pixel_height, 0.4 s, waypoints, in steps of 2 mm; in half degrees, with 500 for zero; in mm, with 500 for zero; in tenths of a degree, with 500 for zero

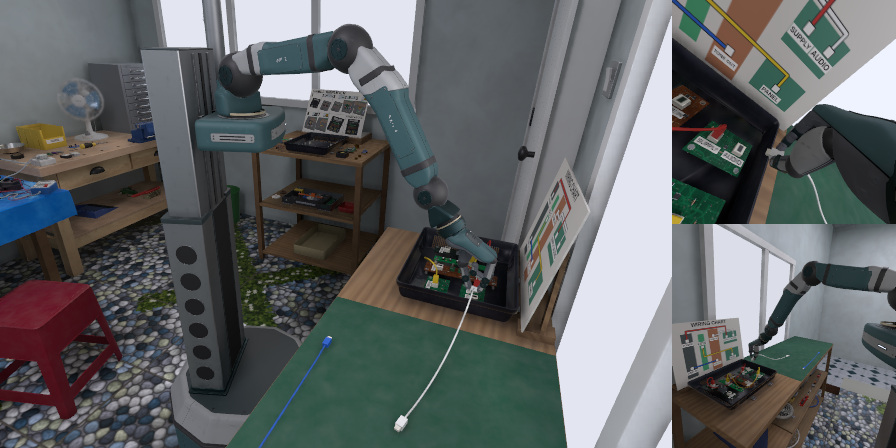R 327 490 743, 4 100 -5, 85 -6 -52, 2, tips 15 36 124, 16 59 126, 6 45 64. Base. Camera 1358, 1 42 91, 100 -2 0

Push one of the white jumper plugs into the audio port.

R474295415496491502498t501507498i501492498m500500500
